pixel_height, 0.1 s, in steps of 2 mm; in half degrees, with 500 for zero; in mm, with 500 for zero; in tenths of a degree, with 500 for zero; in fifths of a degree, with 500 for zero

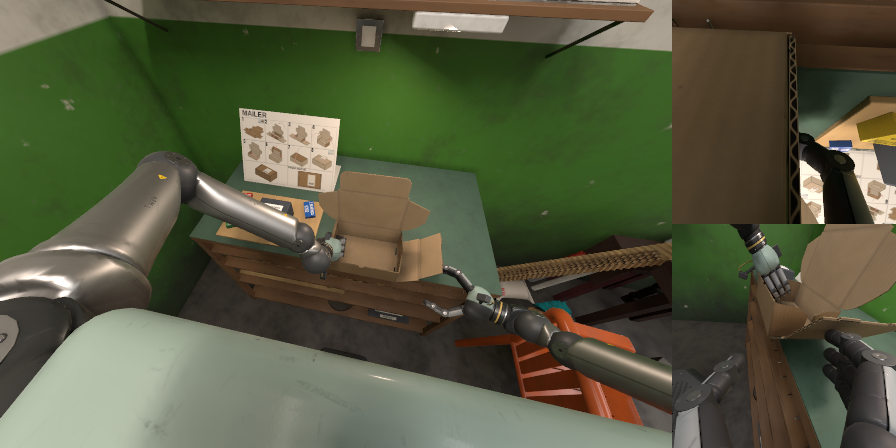R 301 665 241, -80 26 53, 44 -33 83, 92, tips 0 -55 145, 23 54 147, 0 54 147, -23 54 147. L -13 699 417, 17 74 65, -97 0 25, 3, tips 0 8 143, 23 -14 145, 0 -13 146, -23 -12 146. Base. Head 11 54. Camera 1533, 0 81 58, 100 0 0

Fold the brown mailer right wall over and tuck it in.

R429276443508502493501t500500500i500502499m500500500r500500500 L332243414501500501497t500477486i500512495m500514494r500514494 B500500500
